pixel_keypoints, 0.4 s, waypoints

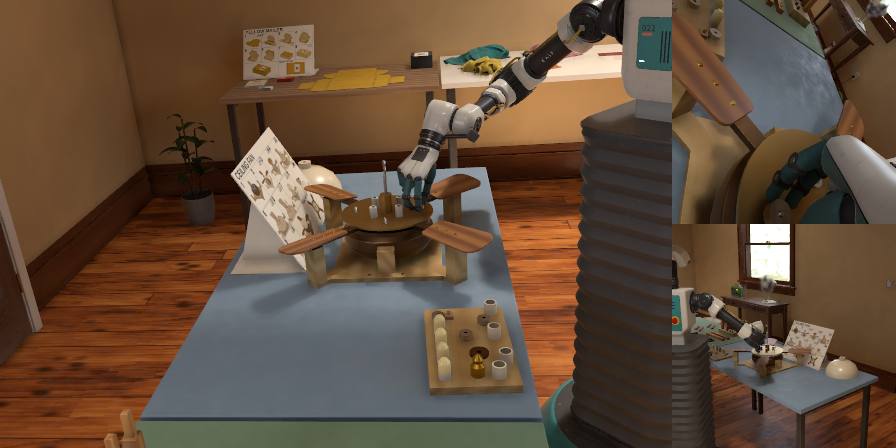R 205 -50 1739, 0 91 41, -62 32 -71, 22, tips 13 28 124, 26 62 125, 4 66 126, -10 43 56, -22 42 51. Base. Camera 1524, -9 -92 -38

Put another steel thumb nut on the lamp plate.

R584396498587460500576470495t501496500i498508500m501504500r500498508l500498506 B500500500
